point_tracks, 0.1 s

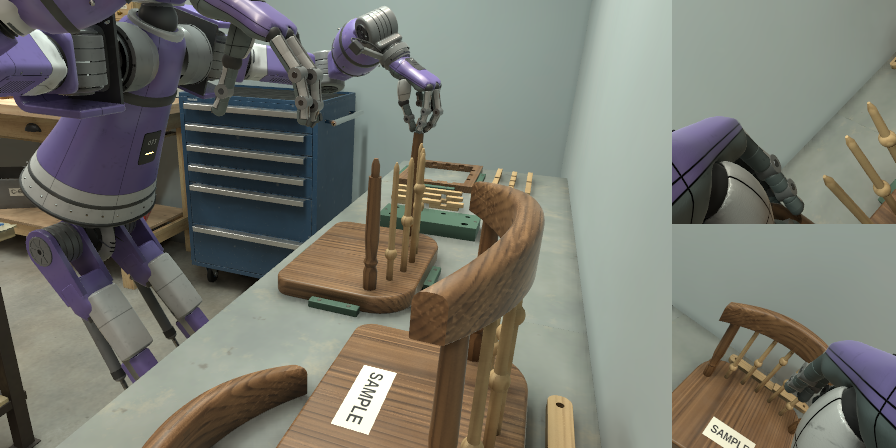R -80 -128 574, -2 94 34, 93 14 -33, 96, tips 15 -12 123, 21 106 124, 4 106 125, -13 107 122. L 168 -201 1055, 5 94 33, -81 -16 57, 5, tips 14 -36 124, 23 -53 125, 6 -59 126, -10 -38 58. Base. Camera 448, 2 -94 -35
0: (260.8, -9.7, 0.533)
1: (219.1, 104.5, 0.593)
2: (311.5, 111.5, 0.555)
3: (0.015, -0.012, 0.123)
4: (0.021, 0.106, 0.124)
5: (0.004, 0.106, 0.125)
6: (-0.013, 0.107, 0.122)
10: (417.2, 63.8, 1.016)
11: (411.6, 124.6, 1.062)
12: (422.4, 125.2, 1.048)
13: (0.014, -0.036, 0.124)
14: (0.023, -0.053, 0.125)
15: (0.006, -0.059, 0.126)
16: (-0.010, -0.038, 0.058)
base: (0.000, 0.000, 0.000)

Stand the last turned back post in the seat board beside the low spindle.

0: (260.7, -9.7, 0.533)
1: (219.0, 104.5, 0.593)
2: (311.4, 111.5, 0.555)
10: (416.9, 66.5, 1.018)
11: (412.4, 127.2, 1.062)
12: (421.1, 127.7, 1.051)
13: (0.014, -0.044, 0.121)
14: (0.023, -0.051, 0.124)
15: (0.006, -0.055, 0.124)
16: (-0.010, -0.039, 0.059)
